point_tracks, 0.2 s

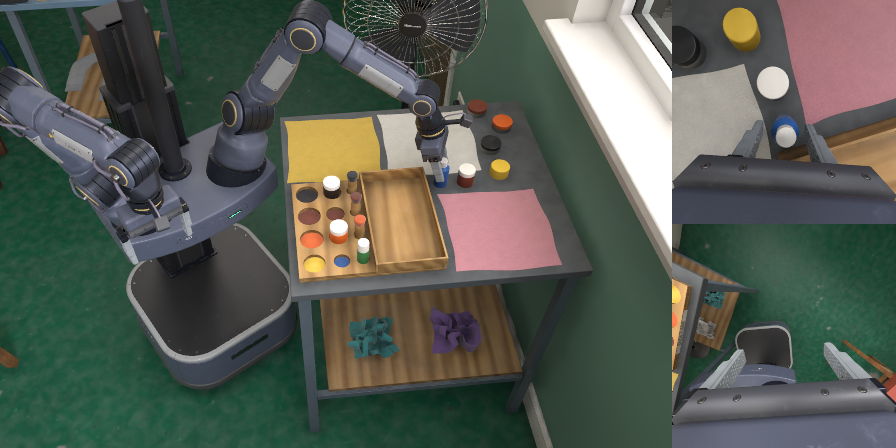R -353 38 1317, 1 65 76, -80 46 -39, 110. L 271 -143 1679, 29 68 67, -27 73 -62, 57. Base. Camera 1238, -1 -65 -76
0: (146.1, 201.7, 1.226)
1: (188.2, 226.9, 1.342)
2: (129.9, 257.4, 1.292)
10: (431.7, 131.3, 1.598)
11: (438.2, 177.8, 1.655)
12: (443.2, 157.5, 1.703)
base: (0.000, 0.000, 0.000)

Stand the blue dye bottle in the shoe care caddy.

10: (432.0, 134.4, 1.604)
11: (438.6, 180.6, 1.661)
12: (443.6, 160.2, 1.709)
